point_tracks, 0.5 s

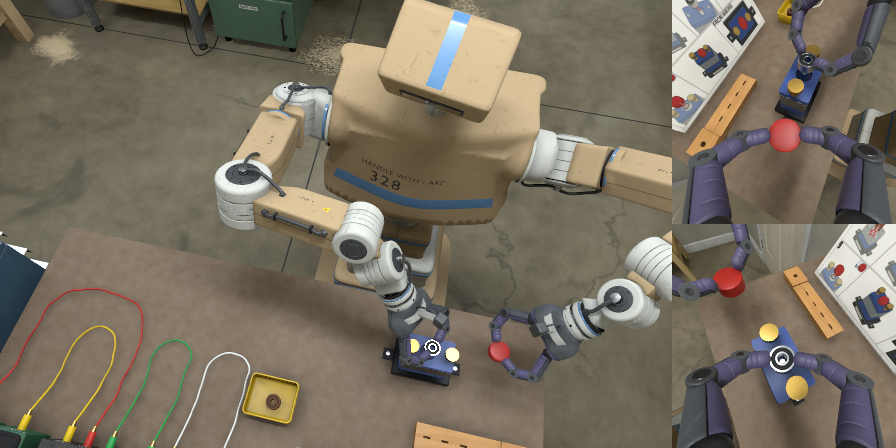R 183 236 844, 48 73 49, -66 67 -34, 23, tips 0 -22 130, 0 18 131. L 297 236 829, -62 49 62, -25 -87 43, 30, tips 0 24 130, 0 -22 131. Base. Camera 1853, 1 -45 -89
0: (406.7, 308.1, 0.785)
1: (439.5, 340.3, 0.851)
2: (426.0, 357.8, 0.836)
3: (0.000, -0.022, 0.130)
4: (0.000, 0.018, 0.131)
10: (556.9, 329.0, 0.755)
11: (491.3, 338.1, 0.840)
12: (502.3, 364.9, 0.819)
13: (0.000, 0.024, 0.130)
14: (0.000, -0.022, 0.131)
base: (0.000, 0.000, 0.000)

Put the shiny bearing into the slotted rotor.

0: (404.3, 311.0, 0.805)
1: (434.1, 345.7, 0.867)
2: (425.5, 356.8, 0.858)
3: (0.000, -0.016, 0.127)
4: (0.000, 0.009, 0.127)
10: (556.8, 329.1, 0.755)
11: (492.8, 342.2, 0.837)
12: (500.4, 360.8, 0.822)
13: (0.000, 0.015, 0.125)
14: (0.000, -0.007, 0.124)
